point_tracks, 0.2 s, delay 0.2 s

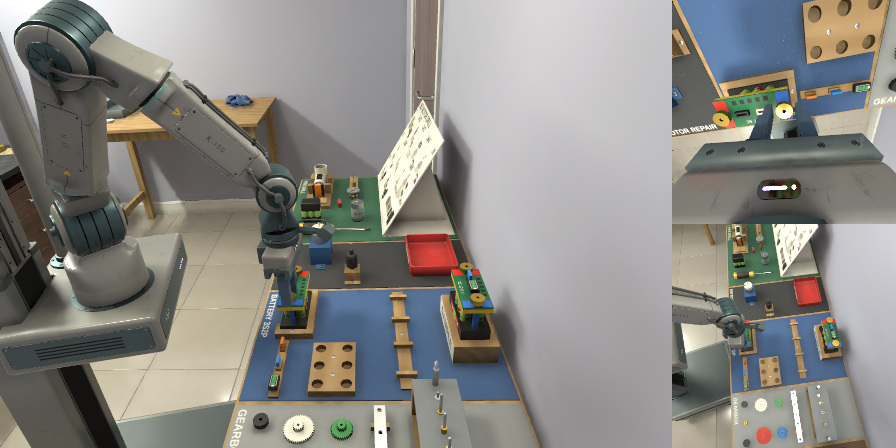R -90 135 874, 6 88 48, -14 48 -86, 31. Base. Camera 623, -6 -88 -48
0: (280.9, 239.4, 0.817)
1: (291.3, 284.7, 0.896)
2: (285.2, 301.0, 0.852)
base: (0.000, 0.000, 0.000)

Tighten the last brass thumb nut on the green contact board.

0: (280.5, 239.0, 0.818)
1: (279.7, 287.5, 0.891)
2: (297.2, 297.6, 0.858)
